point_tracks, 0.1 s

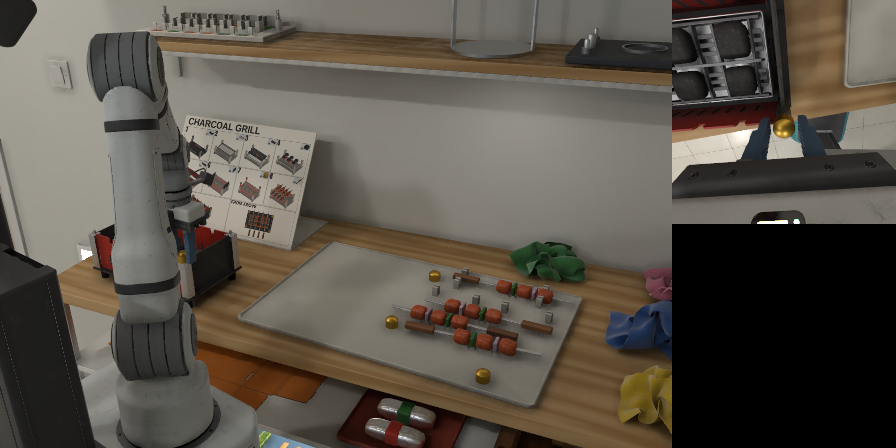R -318 64 1439, 3 91 42, 84 20 -50, 33. Base. Camera 1638, -3 -91 -42
0: (175.0, 200.9, 1.389)
1: (173.0, 251.1, 1.453)
2: (191.8, 256.8, 1.426)
base: (0.000, 0.000, 0.000)

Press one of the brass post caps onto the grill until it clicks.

0: (175.0, 200.9, 1.389)
1: (172.2, 250.9, 1.454)
2: (192.6, 257.1, 1.425)
